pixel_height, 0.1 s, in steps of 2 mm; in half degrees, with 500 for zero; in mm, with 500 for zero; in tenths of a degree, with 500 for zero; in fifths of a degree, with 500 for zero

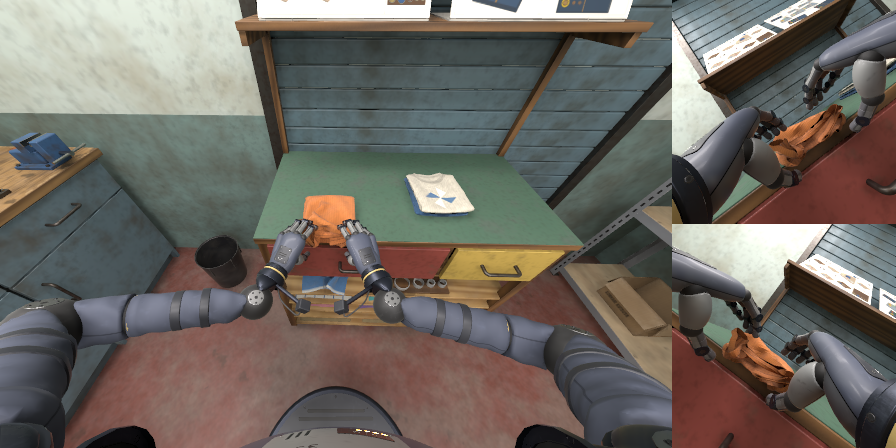R 25 499 399, -29 59 75, -20 -80 56, 67, tips 15 6 124, 21 88 125, 4 88 125, -13 88 122, -27 88 109. L -74 503 404, 32 60 74, -24 80 -55, 68, tips 15 -6 124, 21 -88 125, 4 -88 125, -13 -89 122, -28 -90 109. Base. Head 0 47. Camera 1332, 0 73 68, 100 0 0

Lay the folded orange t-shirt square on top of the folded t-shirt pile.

R343239415501500500507t500496500i500504500m500504500r500504500l500505498 L310239413500500500506t500504500i500496500m500497500r500497500l500497499 B500500500
